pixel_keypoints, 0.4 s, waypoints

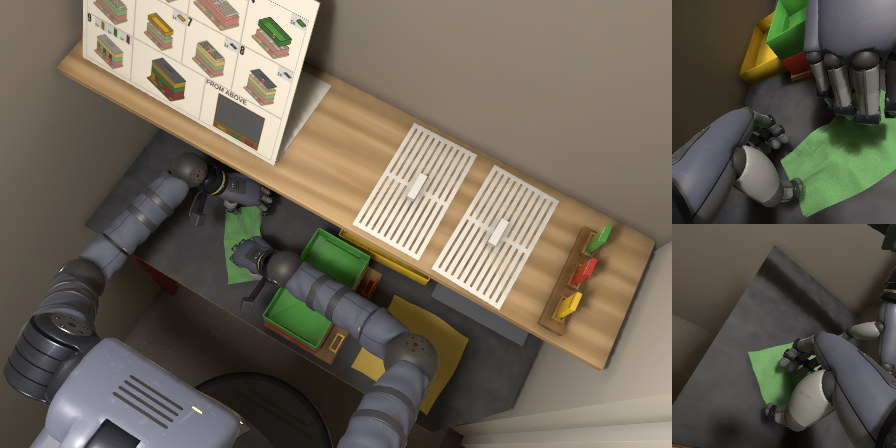R -192 108 1391, -1 35 94, -78 -58 21, 50, tips 15 14 124, 21 79 125, 4 80 125, -13 80 122, -27 82 109. L -208 -31 1442, -3 35 94, -100 0 -4, 49, tips 15 -15 124, 21 -79 125, 4 -79 125, -12 -80 122, -28 -82 109. Base. Camera 2115, 3 -35 -94

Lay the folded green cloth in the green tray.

R420531511442561513410549507t500500500i500500500m500500500r500500500l500500500 L414456500403487500435484501t500500500m500500500r500500500l500500500 B500500500
